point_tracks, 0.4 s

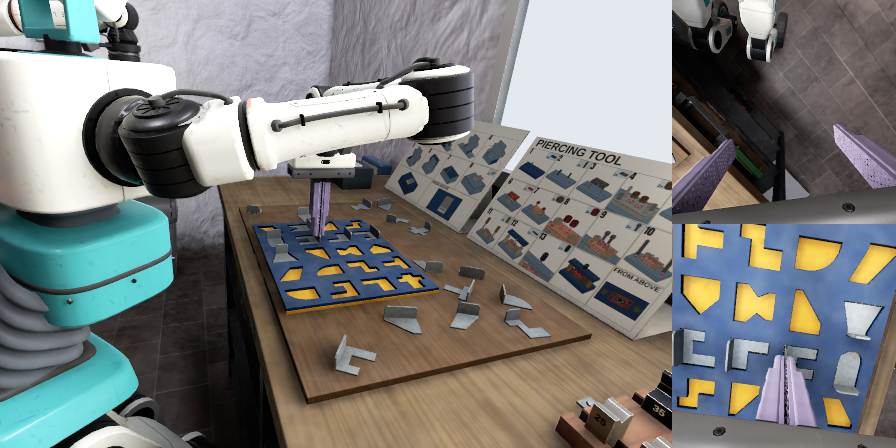R -40 11 803, -8 93 36, -94 6 -35, 1. L -492 -216 910, -8 93 37, -98 -15 16, 128. Base. Camera 350, 8 -93 -36
0: (319.9, 173.5, 0.760)
1: (321.2, 227.8, 0.807)
2: (311.7, 228.4, 0.799)
10: (126.5, 81.7, 0.866)
11: (106.0, 131.0, 0.922)
12: (160.1, 137.7, 0.898)
base: (0.000, 0.000, 0.000)

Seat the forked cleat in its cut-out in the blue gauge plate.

0: (320.0, 173.9, 0.760)
1: (326.2, 227.8, 0.811)
2: (306.5, 229.1, 0.796)
10: (126.7, 81.8, 0.866)
11: (106.2, 131.0, 0.922)
12: (160.3, 137.7, 0.898)
